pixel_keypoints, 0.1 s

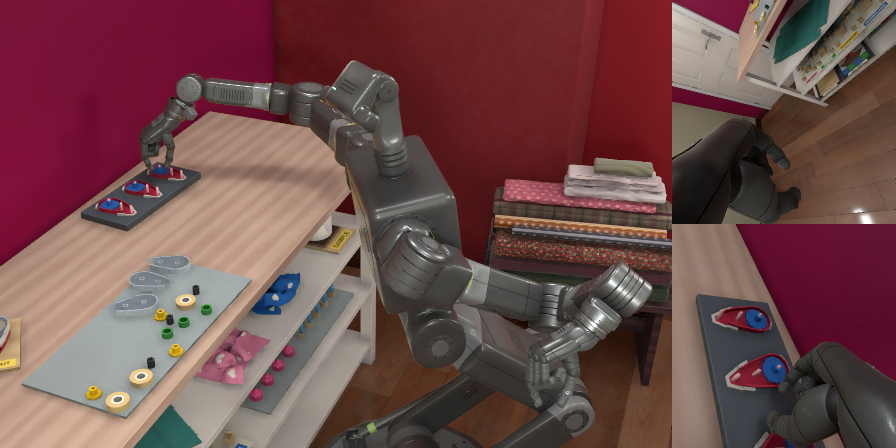R -461 -154 2324, 1 86 51, -96 15 -24, 12, tips 15 28 124, 15 66 125, 6 45 72, -10 42 64, -21 39 58. L 358 294 1497, -3 99 11, 100 4 -9, 12, tips 15 -27 124, 16 -65 126, 7 -44 74, -10 -40 66, -21 -39 59. Base. Camera 1941, -1 -86 -51

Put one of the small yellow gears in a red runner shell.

R319362478332424479316428478t500500500i500500500m500500501l501500500 L715655500720760500701758500t500500500i500500500m500500499r500500500l501500499 B500500500
